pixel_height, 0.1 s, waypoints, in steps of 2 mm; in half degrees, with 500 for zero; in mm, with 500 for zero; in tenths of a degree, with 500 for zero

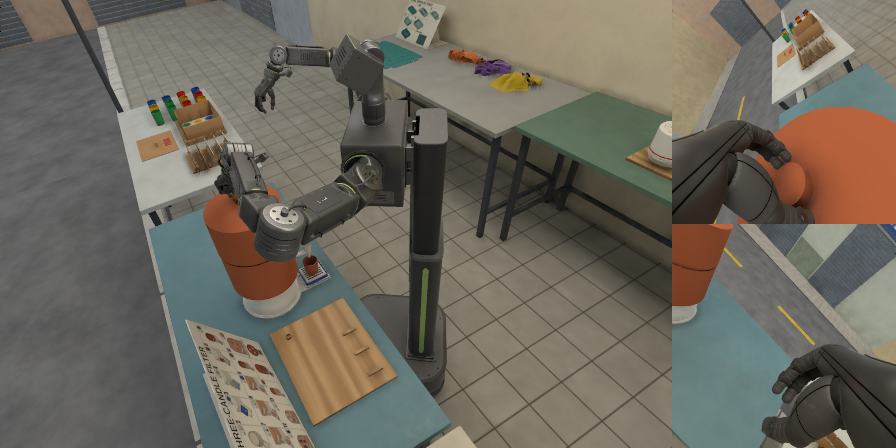R -344 673 1472, 0 100 0, -82 0 -57, 22, tips 13 22 105, 20 57 105, 5 56 105, -8 34 56, -18 33 50. L -363 678 920, 0 100 0, 75 0 -67, 50, tips 13 -7 105, 20 -69 106, 6 -69 106, -8 -34 50, -18 -35 45. Base. Camera 1858, -7 66 75, 99 11 0

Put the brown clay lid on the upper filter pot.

R267108593500500500501t500498499i500500500r500500500l500500499 L219198601501501501503t500500500i500498500m500498500r500500504l501502504 B500500500
